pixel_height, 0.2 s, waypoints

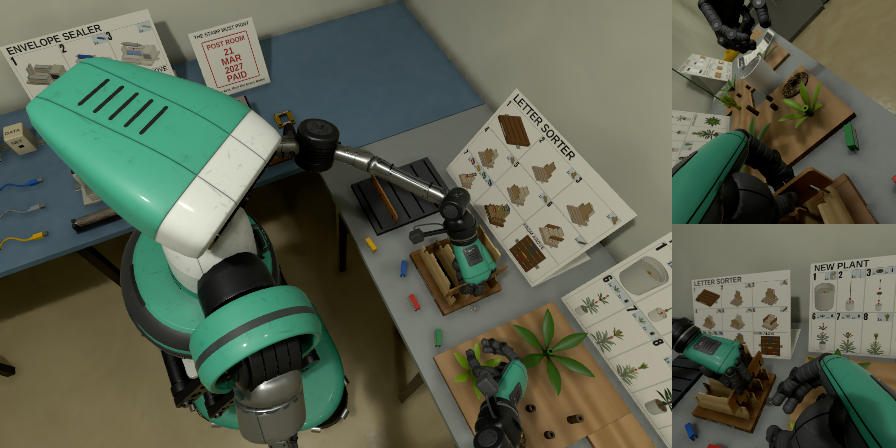R 264 840 185, -28 70 65, 92 1 40, 19, tips 15 30 124, 23 64 125, 6 64 125, -10 40 66, -21 40 60. L 287 949 362, 11 99 -3, -39 8 92, 0, tips 15 -40 124, 23 -54 125, 6 -54 125, -10 -43 56, -22 -42 51. Base. Camera 1058, -1 87 49, 100 2 0

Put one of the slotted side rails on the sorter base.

R479350218500500500499i500500500m500499500r500500500l500500500 L463284108t502480492i498510496m499508496r500500500l500500500 B500500500
